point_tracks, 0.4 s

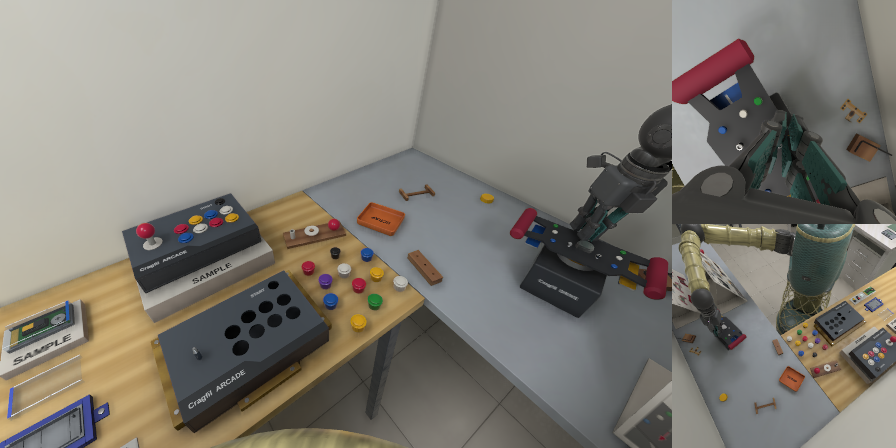R 540 8 640, 0 67 74, 100 -1 0, 7. Base. Camera 575, 0 -76 -65
0: (626.2, 183.9, 0.551)
1: (579.6, 226.9, 0.640)
2: (592.1, 226.8, 0.640)
base: (0.000, 0.000, 0.000)

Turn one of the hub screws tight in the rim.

0: (627.8, 184.3, 0.551)
1: (586.2, 225.9, 0.643)
2: (599.6, 230.8, 0.631)
